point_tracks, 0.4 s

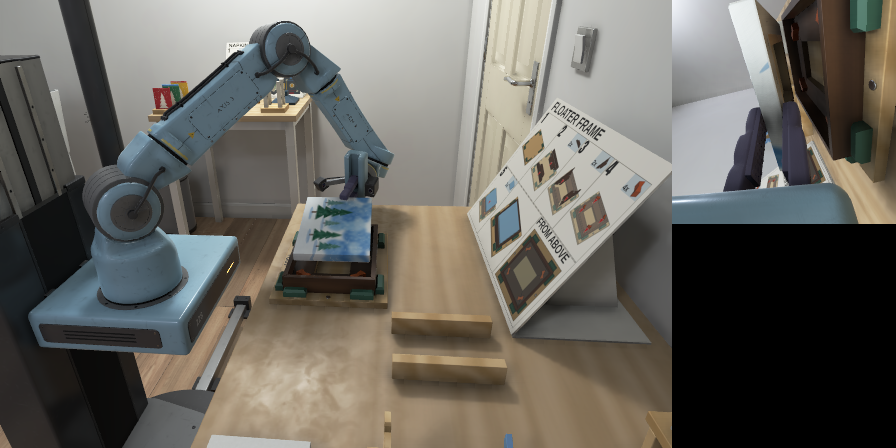R 19 -42 915, -35 57 -74, 4 80 59, 15. Camera 1249, -3 -90 -44
0: (362.6, 173.5, 1.004)
1: (344.3, 195.1, 0.905)
2: (344.7, 209.4, 0.925)

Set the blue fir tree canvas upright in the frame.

0: (363.2, 179.0, 1.009)
1: (344.7, 204.6, 0.915)
2: (345.0, 212.6, 0.927)
